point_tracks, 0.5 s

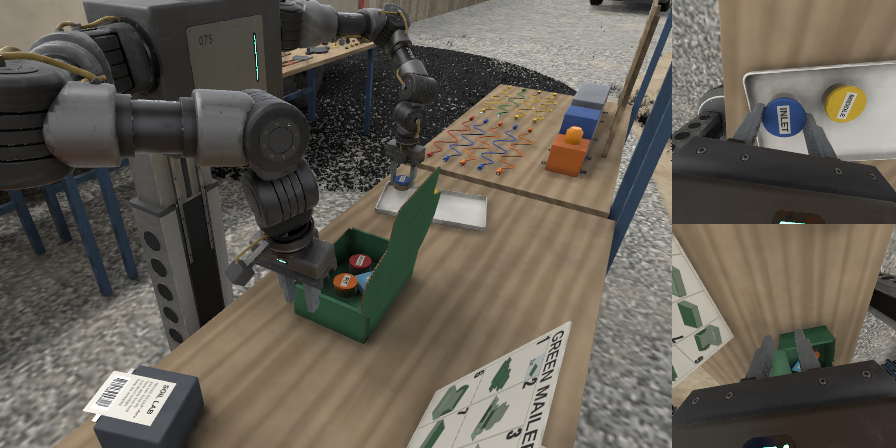R -52 112 666, 7 74 67, -87 -28 41, 30. L 209 -137 1383, -2 84 54, 82 32 -47, 54. Base. Camera 1483, 2 -84 -54
0: (289.5, 241.0, 0.586)
1: (314.6, 302.9, 0.656)
2: (287.2, 291.4, 0.677)
10: (405.2, 143.7, 1.319)
11: (411.7, 182.7, 1.366)
12: (390.9, 176.4, 1.401)
base: (0.000, 0.000, 0.000)

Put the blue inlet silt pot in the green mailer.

0: (288.9, 241.0, 0.586)
1: (314.1, 303.0, 0.656)
2: (286.6, 291.4, 0.676)
10: (406.1, 119.0, 1.228)
11: (411.1, 161.2, 1.279)
12: (392.5, 156.0, 1.307)
